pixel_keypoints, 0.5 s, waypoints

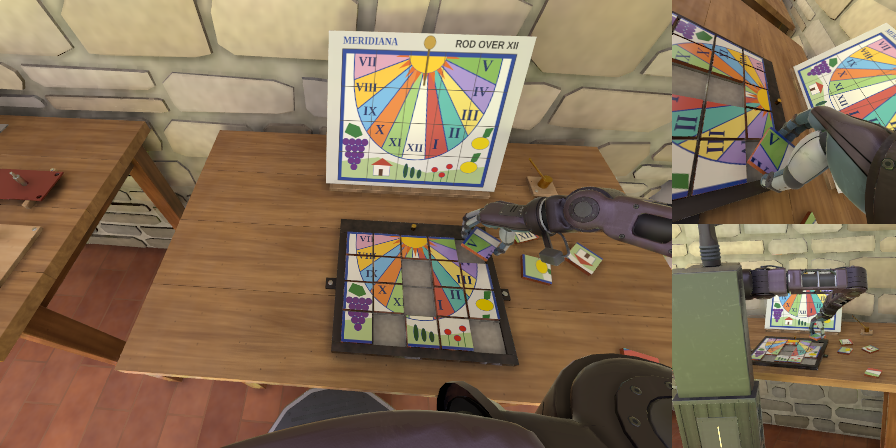R 293 33 611, 0 57 82, -74 -56 39, 52, tips 12 5 105, 20 70 106, 5 70 105, -8 35 48, -18 35 44. Base. Camera 1432, 0 -56 -83

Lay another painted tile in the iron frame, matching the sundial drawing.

R669465505651537503632505505t500509500i500497500m500495499r500500500l501499500 B500500500
